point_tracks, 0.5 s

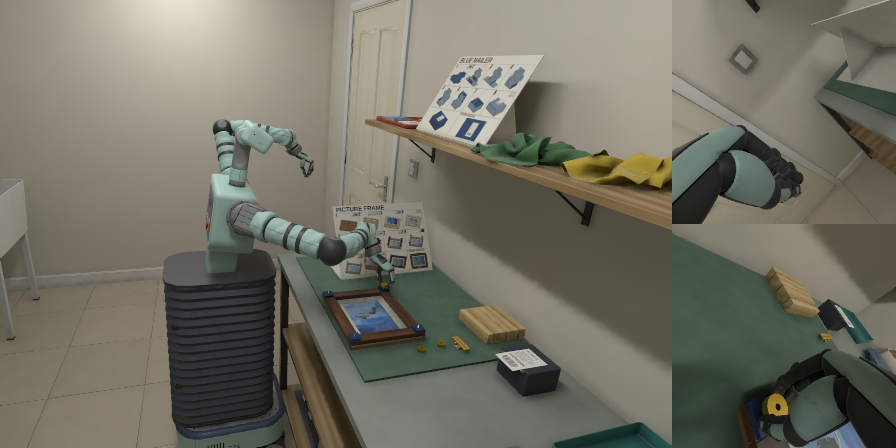R 179 222 1650, -5 94 33, 73 26 -63, 19, tips 14 24 105, 21 54 105, 6 56 105. L -141 -234 2129, -4 94 33, -96 5 -27, 0, tips 12 -36 104, 20 -41 105, 6 -43 105. Base. Camera 1635, 5 -94 -33
0: (386.2, 253.0, 1.611)
1: (379.1, 281.0, 1.663)
2: (387.5, 284.6, 1.638)
3: (0.014, 0.024, 0.105)
4: (0.021, 0.054, 0.105)
5: (0.006, 0.056, 0.105)
10: (306.1, 148.9, 2.089)
11: (303.5, 174.0, 2.126)
12: (307.6, 173.9, 2.131)
13: (0.012, -0.036, 0.104)
14: (0.020, -0.041, 0.105)
15: (0.006, -0.043, 0.105)
base: (0.000, 0.000, 0.000)

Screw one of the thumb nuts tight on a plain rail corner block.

0: (386.1, 252.9, 1.611)
1: (378.0, 281.4, 1.658)
2: (388.3, 284.1, 1.641)
3: (0.014, 0.022, 0.105)
4: (0.021, 0.056, 0.105)
5: (0.006, 0.057, 0.105)
10: (306.1, 148.9, 2.090)
11: (303.4, 174.0, 2.126)
12: (307.5, 173.9, 2.131)
13: (0.012, -0.039, 0.103)
14: (0.019, -0.040, 0.105)
15: (0.006, -0.041, 0.104)
